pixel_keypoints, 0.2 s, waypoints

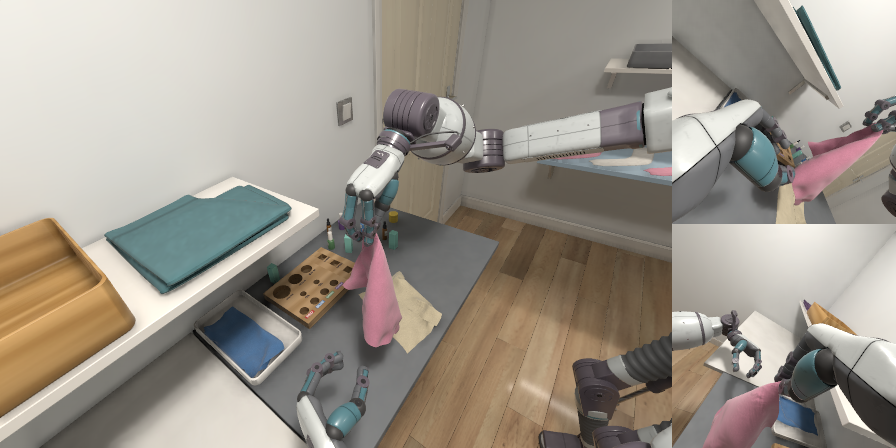R 59 22 605, -9 91 41, -70 23 -67, 0, tips 18 49 153, 30 60 154, 5 61 154. L 23 273 590, 49 -46 74, 87 21 -45, 32, tips 21 -32 153, 30 -84 154, 6 -84 154. Base. Camera 755, -9 -82 -57

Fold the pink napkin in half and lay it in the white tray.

R538424500534512501527518493t505519494i499489495m501494498 L477805497525726497498707501t500500500i500500500m500500500 B500500500
